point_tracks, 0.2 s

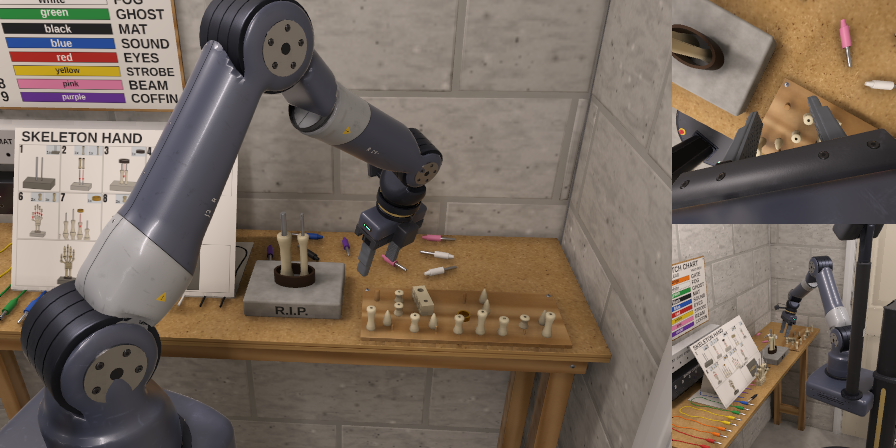R 72 63 1054, -18 72 67, 76 -33 56, 57. Base. Camera 674, -1 -87 -50
0: (394.2, 208.3, 0.973)
1: (360.5, 267.9, 1.033)
2: (392.9, 251.5, 1.076)
base: (0.000, 0.000, 0.000)

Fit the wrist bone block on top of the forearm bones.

0: (400.9, 209.4, 0.975)
1: (370.4, 270.3, 1.035)
2: (406.7, 256.7, 1.070)
